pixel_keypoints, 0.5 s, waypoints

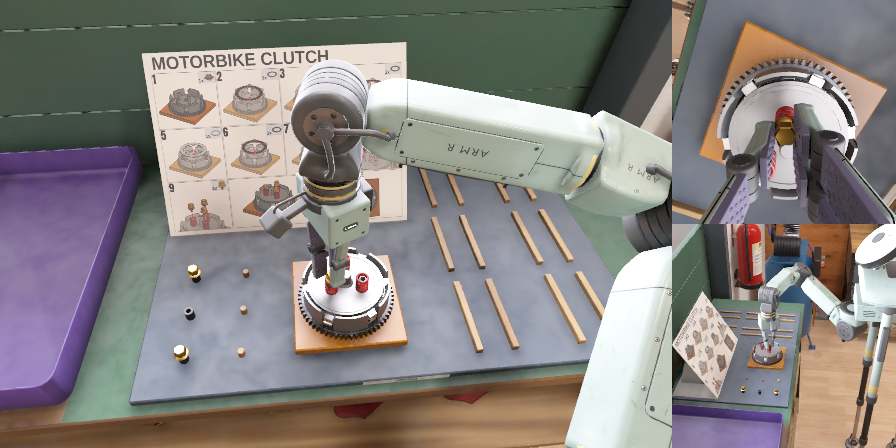R -5 61 597, 0 70 72, -49 -62 61, 13. Camera 590, 0 -69 -72

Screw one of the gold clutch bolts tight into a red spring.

R495469501490575504502555498
